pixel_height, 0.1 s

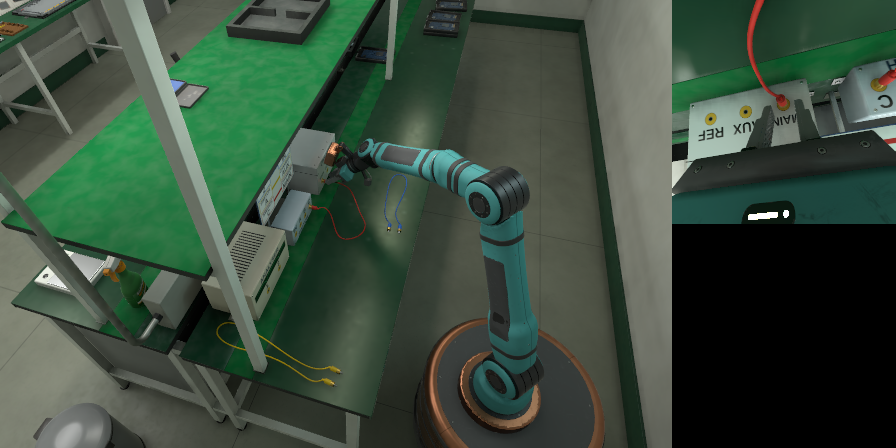R -50 1114 1222, -69 70 21, -29 0 -96, 30. Camera 1177, -2 75 66, 100 3 0

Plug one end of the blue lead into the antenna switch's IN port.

R336176082500484499500
